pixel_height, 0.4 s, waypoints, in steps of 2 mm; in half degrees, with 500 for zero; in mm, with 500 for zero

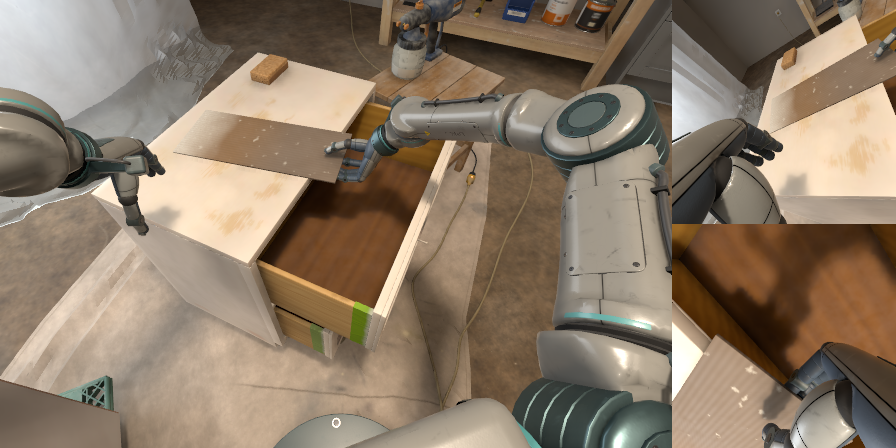R -8 555 597, -94 21 25, 20 98 -6, 18, tips 15 28 122, 21 59 122, 4 62 123, -12 63 119, -28 66 108. L -284 394 340, 0 100 0, 12 0 -99, 93, tips 15 10 122, 21 -103 119, 4 -105 123, -13 -106 119, -28 -102 98. Camera 1241, 0 81 59, 100 0 0

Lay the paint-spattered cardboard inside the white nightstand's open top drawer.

R331157343500500500486t500508500i500493498m500492500r500492500l501488499 L148195424500500500500
